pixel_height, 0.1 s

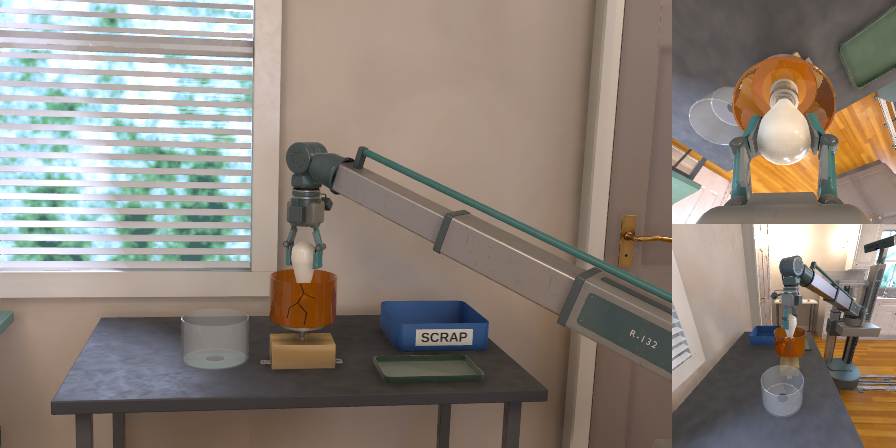R -61 328 1651, -1 100 0, 90 0 -44, 54. Base. Camera 561, 0 15 99, 100 -3 0

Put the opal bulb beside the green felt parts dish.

R303259236500419499492 B500500500
